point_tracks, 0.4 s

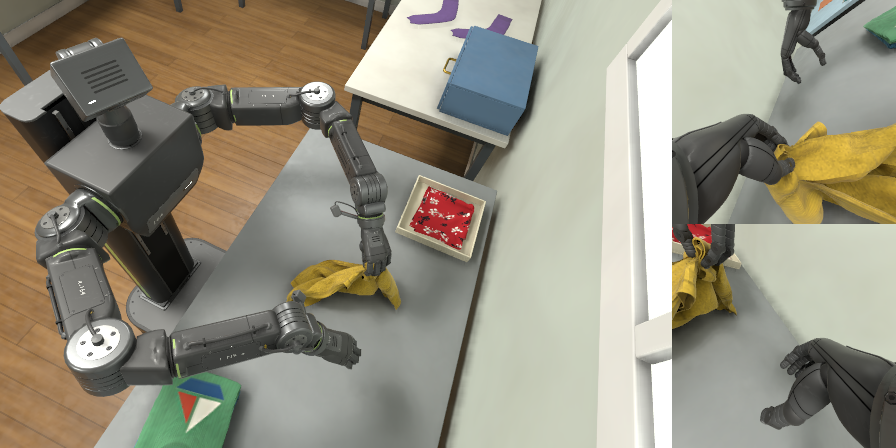R -3 278 846, -10 53 84, 99 10 5, 55, tips 12 5 104, 18 73 105, 3 73 105, -10 74 102, -23 73 92. L 76 105 951, -8 60 80, -29 -78 56, 5, tips 14 -37 102, 17 -55 105, 3 -53 105, -10 -51 103, -23 -52 92. Base. Camera 1797, 10 -53 -84
0: (339.7, 332.7, 0.746)
1: (316.7, 347.2, 0.844)
2: (350.6, 350.1, 0.848)
3: (0.012, 0.005, 0.104)
4: (0.018, 0.073, 0.105)
5: (0.003, 0.073, 0.105)
6: (-0.010, 0.074, 0.102)
7: (-0.023, 0.073, 0.092)
10: (373.2, 237.8, 0.856)
11: (363.8, 261.1, 0.958)
12: (367.2, 269.4, 0.945)
13: (0.014, -0.037, 0.102)
14: (0.017, -0.055, 0.105)
15: (0.003, -0.053, 0.105)
16: (-0.010, -0.051, 0.103)
17: (-0.023, -0.052, 0.092)
base: (0.000, 0.000, 0.000)

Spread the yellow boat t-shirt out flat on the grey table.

0: (339.7, 332.6, 0.746)
1: (316.6, 347.2, 0.844)
2: (350.6, 350.1, 0.848)
5: (0.003, 0.073, 0.106)
10: (381.1, 215.4, 0.861)
11: (372.2, 244.3, 0.958)
12: (374.7, 250.6, 0.946)
13: (0.014, -0.044, 0.100)
14: (0.017, -0.050, 0.104)
15: (0.003, -0.049, 0.104)
16: (-0.010, -0.050, 0.103)
